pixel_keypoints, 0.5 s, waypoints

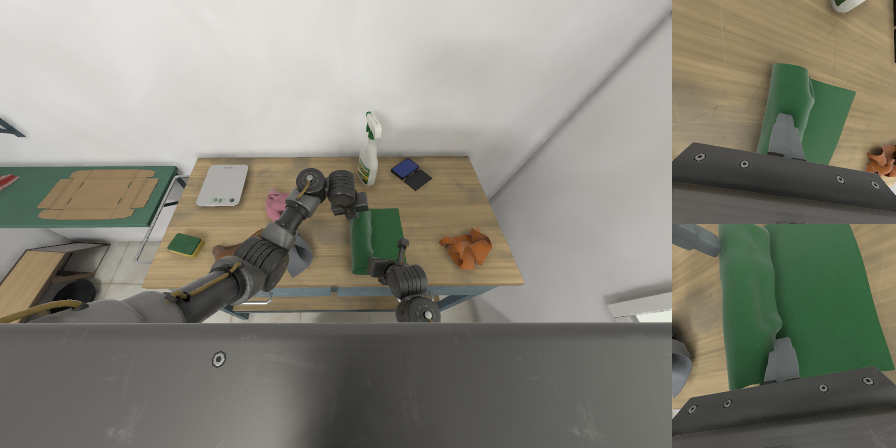R 130 122 747, -20 -8 98, 97 12 21, 0. L 68 -33 788, 26 31 92, 96 -15 -22, 0. Base. Head 0 59. Camera 1575, 0 -52 -86

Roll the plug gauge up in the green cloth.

R556568500538553500544553500 L517463497526484497520485498 B500500500 E501499
